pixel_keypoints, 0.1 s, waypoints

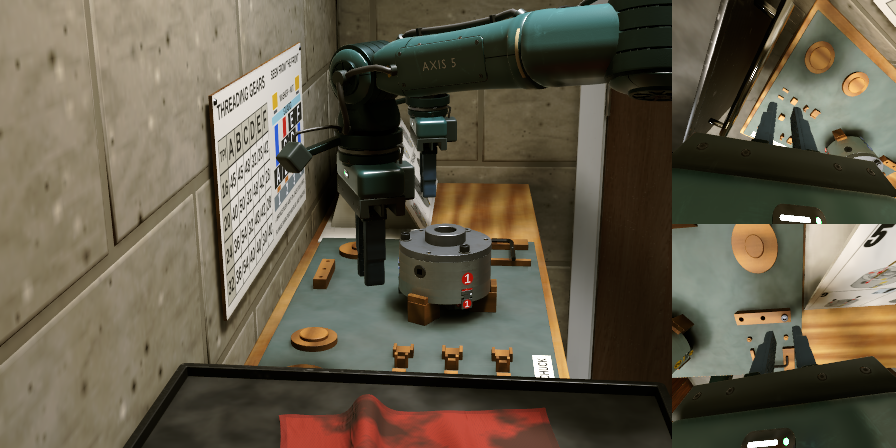R 151 -60 1503, 3 95 30, -2 -30 95, 24. L 37 48 982, 3 96 29, -20 -28 94, 21. Base. Camera 505, -3 -95 -30

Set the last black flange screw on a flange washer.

R590375509592486509589475509 L532403500 B500500500
